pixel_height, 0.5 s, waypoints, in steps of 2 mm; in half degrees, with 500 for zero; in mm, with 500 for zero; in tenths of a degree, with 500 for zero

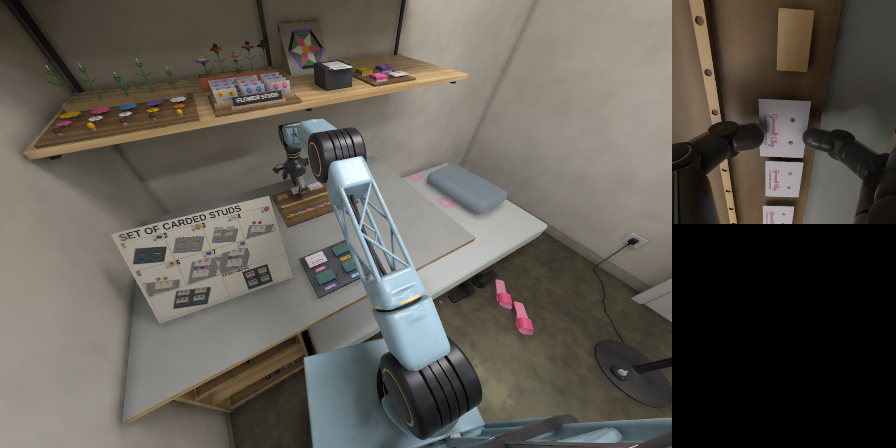R -185 684 891, 0 100 0, -47 0 88, 37, tips 0 -32 158, 30 118 162, 0 29 159, -30 118 162. Base. Camera 1496, 0 72 69, 100 0 0

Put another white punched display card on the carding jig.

R305196413501500501500t500500500i500503498m500500501r500503498 B500500500
